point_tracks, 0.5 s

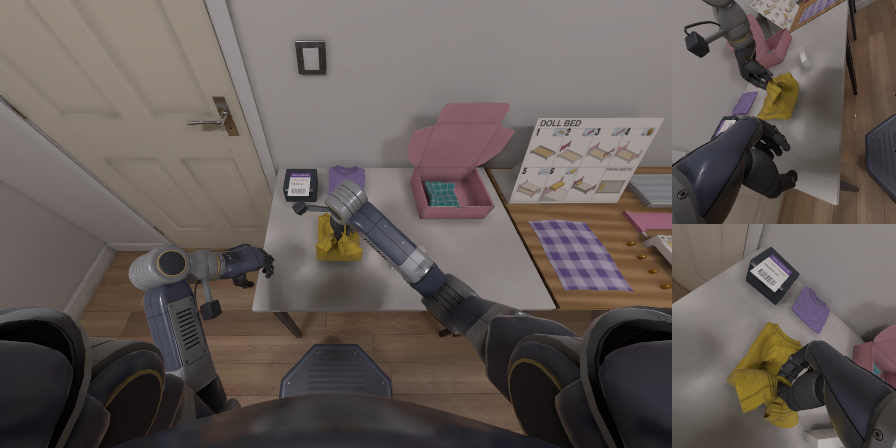R 7 34 689, 0 75 67, 1 -67 75, 0, tips 16 43 122, 20 58 125, 4 56 124, -13 53 122, -28 55 110. L -199 140 598, 0 56 83, -77 53 -36, 30, tips 15 -24 124, 21 -69 125, 4 -70 125, -13 -69 121, -28 -72 110. Base. Head 0 56. Camera 1486, 0 -56 -83
0: (337.5, 201.7, 0.609)
1: (337.4, 236.7, 0.682)
2: (337.4, 231.9, 0.697)
3: (0.016, 0.043, 0.122)
4: (0.020, 0.058, 0.125)
5: (0.004, 0.056, 0.124)
6: (-0.013, 0.053, 0.122)
7: (-0.028, 0.055, 0.110)
10: (242.4, 256.8, 0.498)
11: (249.0, 283.4, 0.589)
12: (266.3, 271.4, 0.607)
13: (0.015, -0.024, 0.124)
14: (0.021, -0.069, 0.125)
15: (0.004, -0.070, 0.125)
16: (-0.013, -0.069, 0.121)
17: (-0.028, -0.072, 0.110)
base: (0.000, 0.000, 0.000)
head: (0.000, 0.978)

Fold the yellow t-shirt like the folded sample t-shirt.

0: (337.5, 191.6, 0.653)
1: (337.4, 227.3, 0.718)
2: (337.5, 223.4, 0.734)
3: (0.017, 0.052, 0.119)
4: (0.021, 0.051, 0.123)
5: (0.005, 0.055, 0.123)
6: (-0.013, 0.054, 0.122)
10: (242.3, 256.8, 0.498)
11: (248.9, 283.4, 0.589)
12: (266.2, 271.4, 0.607)
14: (0.021, -0.068, 0.125)
15: (0.004, -0.069, 0.125)
17: (-0.028, -0.071, 0.109)
